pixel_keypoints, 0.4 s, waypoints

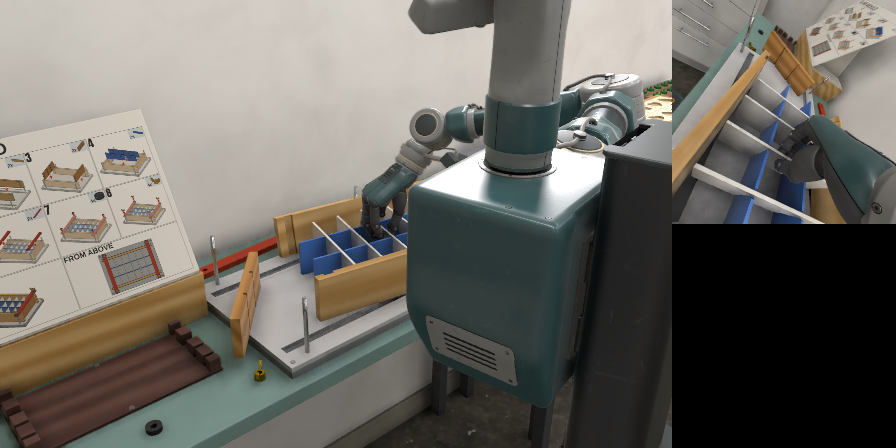R 97 22 1336, 3 90 44, -93 19 -32, 0, tips 14 40 125, 19 54 124, 4 55 126, -10 40 66, -22 39 60. Base. Camera 660, -3 -90 -43

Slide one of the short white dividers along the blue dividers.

R543431497t501513495i500491496m500498499r500500501l500500501 B500500500
